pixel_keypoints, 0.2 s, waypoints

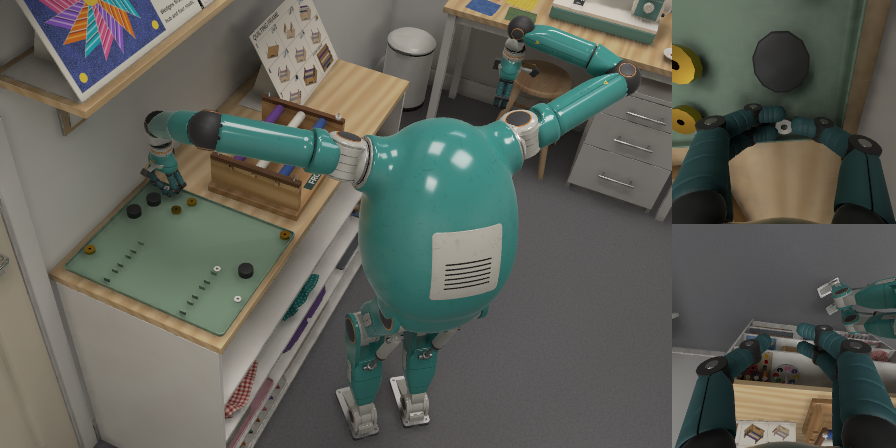R 484 -366 2124, -9 71 70, -24 67 -71, 28, tips 0 -23 145, 12 22 147, -12 22 147. L -483 -93 2041, -8 71 69, -85 -42 33, 9, tips 0 16 129, 12 -6 130, -12 -13 130. Base. Camera 1403, 8 -71 -70

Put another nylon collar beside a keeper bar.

R672262500662307502661322499t500500500i500500500m500500500 L327397497328444496333449497t500496499i500500501m500502499 B500500500
